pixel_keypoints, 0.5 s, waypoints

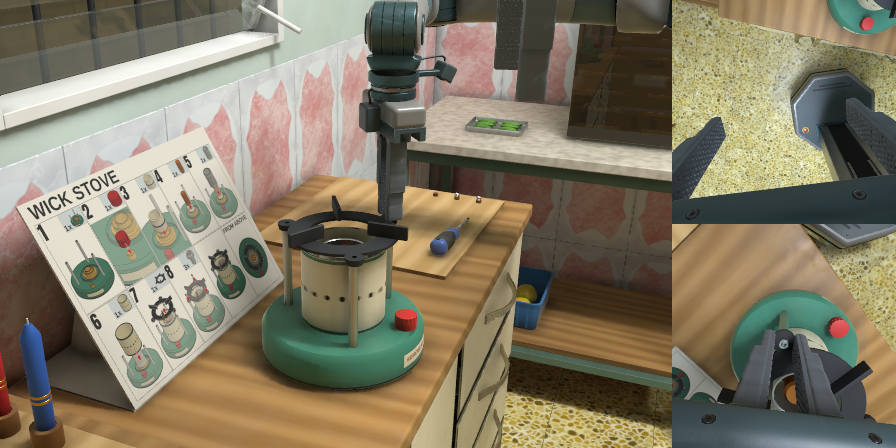R 79 -23 1117, 0 92 38, 30 37 -88, 20. L 170 -143 709, 0 92 38, 6 -38 92, 128. Base. Camera 1455, 0 -92 -38

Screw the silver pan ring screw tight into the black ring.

R555357501548470495557479505 L692104500 B500500500
